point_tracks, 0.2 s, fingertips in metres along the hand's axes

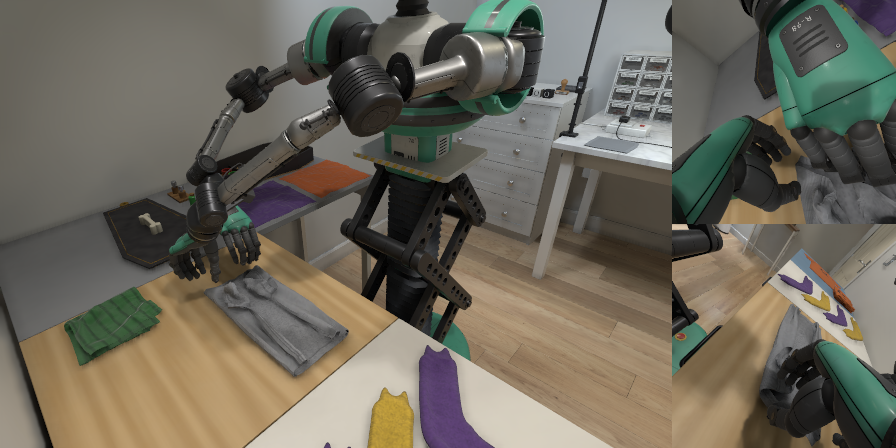R -212 70 926, 12 90 42, 67 25 -70, 35, tips 15 22 124, 21 72 126, 4 72 126, -12 73 122, -28 74 110. L -285 109 854, 9 88 47, 82 20 -53, 34, tips 15 -22 125, 21 -72 126, 4 -72 126, -12 -72 122, -28 -75 109. Base. Camera 1330, -5 -87 -50
0: (235.0, 206.4, 0.875)
1: (240.7, 248.9, 0.945)
2: (252.4, 255.7, 0.907)
3 thumb: (0.015, 0.022, 0.124)
4 index: (0.021, 0.072, 0.126)
5 middle: (0.004, 0.072, 0.126)
6 ring: (-0.012, 0.073, 0.122)
7 little: (-0.028, 0.074, 0.110)
10: (191.9, 224.6, 0.798)
11: (214.3, 275.5, 0.839)
12: (198.4, 268.9, 0.869)
13 thumb: (0.015, -0.022, 0.125)
14 index: (0.021, -0.072, 0.126)
15 middle: (0.004, -0.072, 0.126)
16 ring: (-0.012, -0.072, 0.122)
17 little: (-0.028, -0.075, 0.109)
base: (0.000, 0.000, 0.000)

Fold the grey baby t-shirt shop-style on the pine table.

0: (238.2, 212.5, 0.875)
1: (243.3, 254.4, 0.946)
2: (255.3, 261.6, 0.907)
7 little: (-0.028, 0.075, 0.110)
10: (191.0, 229.5, 0.811)
11: (213.1, 279.7, 0.852)
12: (197.6, 273.0, 0.882)
16 ring: (-0.012, -0.073, 0.122)
